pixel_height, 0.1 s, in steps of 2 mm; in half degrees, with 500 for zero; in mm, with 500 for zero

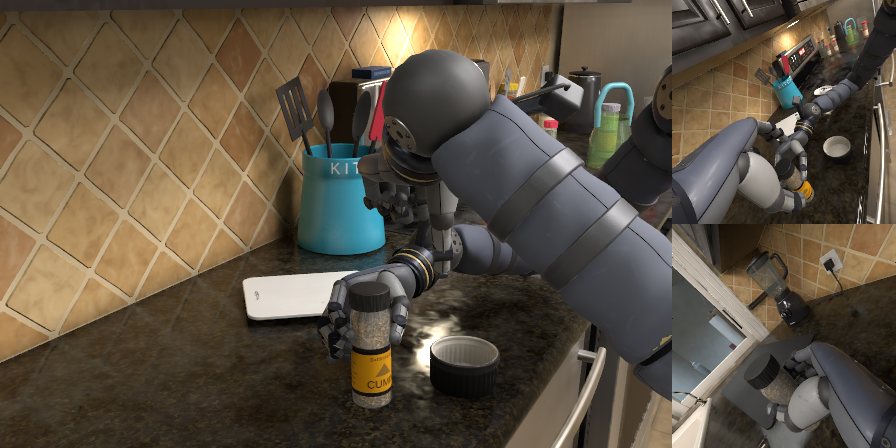R 36 352 722, 3 24 -97, -100 0 -4, 35, tips 16 20 124, 21 70 125, 4 71 125, -13 70 121, -28 87 110. L 88 216 660, 12 94 33, 18 30 -94, 74, tips 15 -2 124, 24 -91 126, 6 -91 125, -10 -40 66, -21 -39 59. Camera 1395, 0 30 96, 100 0 0

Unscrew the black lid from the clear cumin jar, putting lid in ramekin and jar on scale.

R399343521500492500485t502543482i499475491m500485495r500494498l500500500 L439238586486521509501t500500500i500500500m500501500r500500500l500500500
